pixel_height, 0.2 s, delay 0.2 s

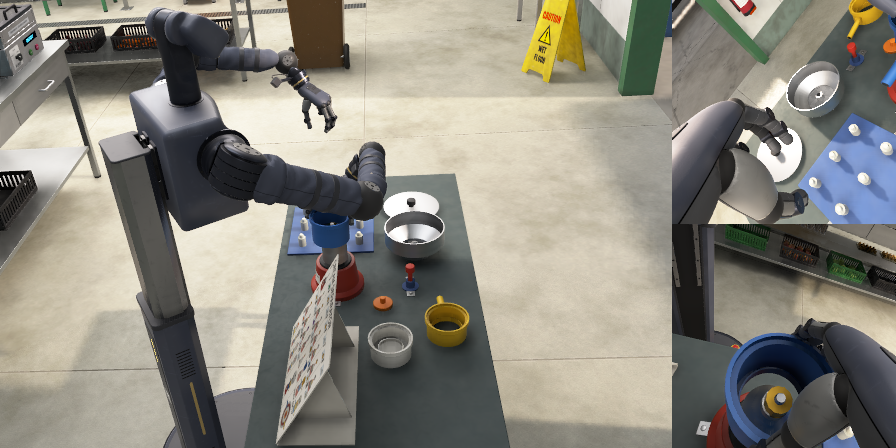R -95 1099 1674, -12 95 -30, -97 -4 26, 96, tips 16 -12 122, 21 116 117, 4 111 123, -13 108 121, -29 106 101. L -127 971 2017, -1 100 -3, -90 0 44, 47, tips 15 -15 124, 24 -78 126, 6 -78 126, -10 -40 66, -21 -39 60. Base. Camera 1336, -4 55 83, 100 7 0

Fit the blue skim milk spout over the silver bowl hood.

R330220231501500500499t495516502i499488504m501485502r501492502l500500500 L317125365t500500500i500500500m500500500r500500499l500500500 B500500500
